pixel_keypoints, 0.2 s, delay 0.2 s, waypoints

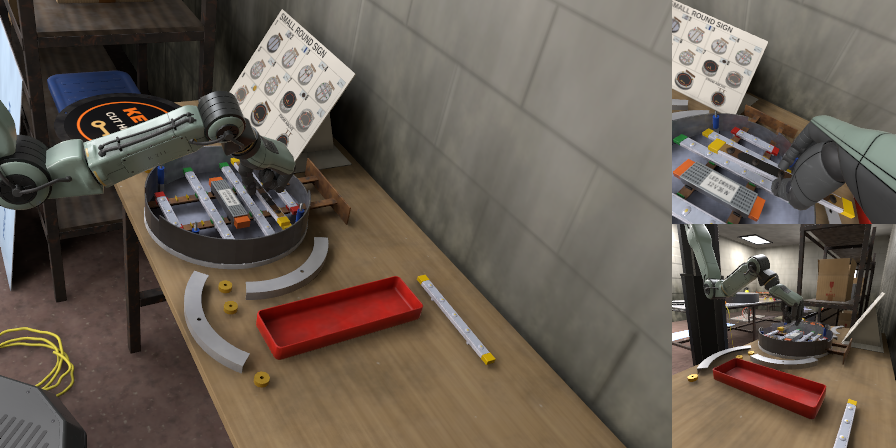R -158 -77 1375, -26 62 74, 87 -17 46, 4, tips 19 40 148, 21 72 150, 8 54 75, -13 52 67. Base. Camera 908, 16 -79 -59

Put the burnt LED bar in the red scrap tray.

R437378493422441494429439492t507536484i507466484m500500500r500500500 B500500501
